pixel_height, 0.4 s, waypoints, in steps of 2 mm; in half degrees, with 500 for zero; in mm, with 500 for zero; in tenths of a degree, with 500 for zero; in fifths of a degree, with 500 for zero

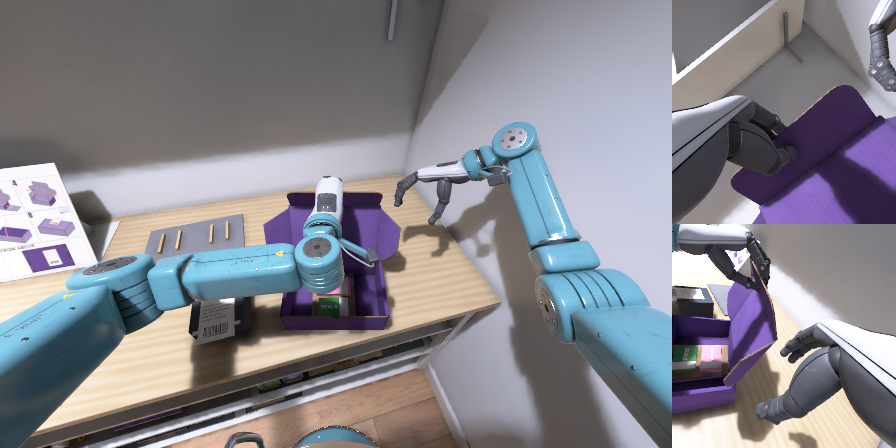R 187 396 430, -28 93 -22, -79 -9 61, 72, tips 15 3 124, 21 90 126, 4 90 125. L -7 361 428, 0 68 73, 0 73 -68, 0, tips 17 -45 121, 24 -57 125, 4 -57 125. Base. Head 0 46. Camera 1428, 0 72 70, 100 0 0

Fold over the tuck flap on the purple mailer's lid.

R414209516500500500499t500501500i500500500m500500500 L333207524519500501500t501483492i496518492m500509496 B500500500
